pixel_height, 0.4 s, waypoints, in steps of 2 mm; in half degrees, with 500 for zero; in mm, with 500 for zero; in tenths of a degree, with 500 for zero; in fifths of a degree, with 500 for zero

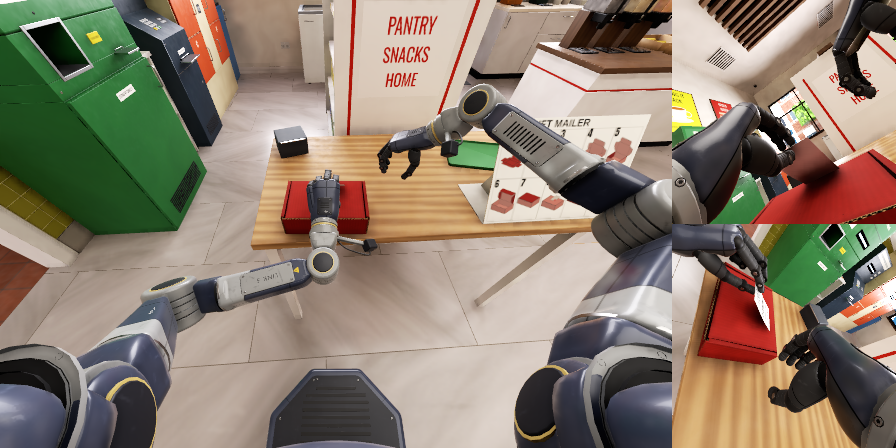R 162 383 509, -6 99 12, -90 -11 42, 41, tips 15 18 124, 21 75 125, 4 75 125, -12 76 122, -28 78 109. L -12 393 467, 0 39 92, 0 92 -39, 4, tips 15 -37 124, 24 -57 126, 7 -56 125, -10 -40 66, -21 -39 60. Base. Head 0 50. Camera 1347, 0 77 64, 100 0 0

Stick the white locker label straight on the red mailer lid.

R394170482500500500501t500500500i500500500m499500500r500501500l500500500 L331195462500500500501t499501500i500500500m500500500r500500500l500500500 B500500500 E499500
